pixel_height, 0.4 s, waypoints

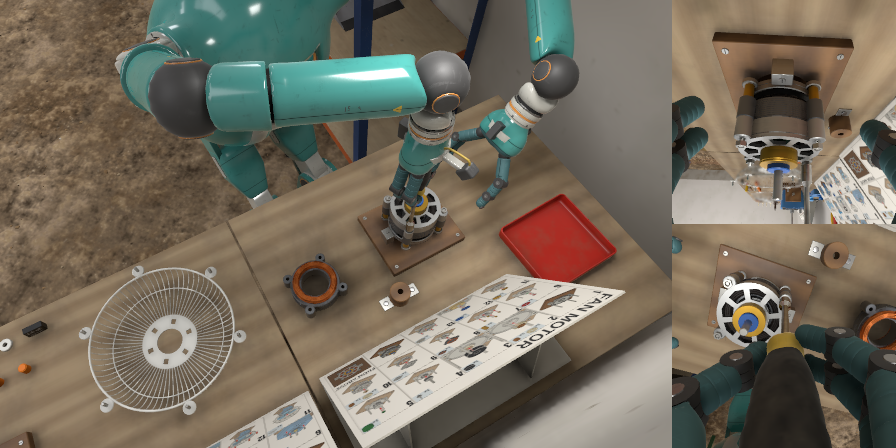R 113 682 427, 1 100 0, -65 0 -76, 15, tips 0 -17 145, 12 15 146, -12 16 146. L 223 804 525, -50 82 -28, 48 -1 -88, 105, tips 0 61 146, 12 -60 147, -12 -61 147. Base. Camera 930, -2 88 47, 100 3 0

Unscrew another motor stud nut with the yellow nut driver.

R416187244500500500486t500523489i500483493m500482493 L463176125500499500501t500502500i500499499m500500499 B500500500
